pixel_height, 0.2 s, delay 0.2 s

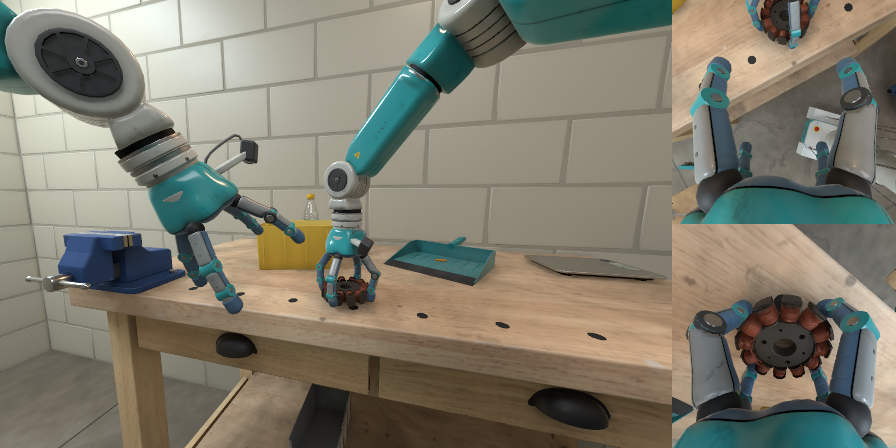R 20 183 427, -1 100 -1, -88 0 47, 89, tips 0 -51 123, 51 0 123, 0 51 123, -51 0 123. L -116 79 286, 39 82 42, 91 -41 -5, 126, tips 0 73 123, 73 0 123, 0 -73 123, -73 0 123. Camera 201, 0 12 99, 100 0 0

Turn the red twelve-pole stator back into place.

R345293010500500500485t500519498i469499495m500472496r530498495 L246257123t500501500i500500500m500499500r500500500
